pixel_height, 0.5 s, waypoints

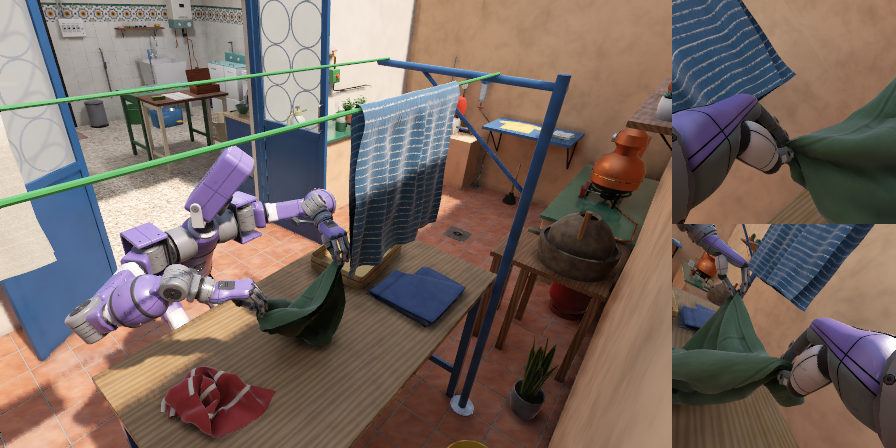R -181 720 783, 49 87 7, 85 -50 15, 0, tips 15 49 120, 21 59 126, 2 55 125, -12 51 122. L 33 709 996, 28 83 -48, -41 56 72, 0, tips 18 -45 122, 21 -59 126, 5 -53 124, -13 -51 121. Base. Camera 995, 2 50 87, 100 -4 0

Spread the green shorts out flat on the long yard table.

R251283345505488482500t505527484i499473487m502488494r500501500 L332234366482509490500t503470482i499525488m500509495r500500500 B500500500
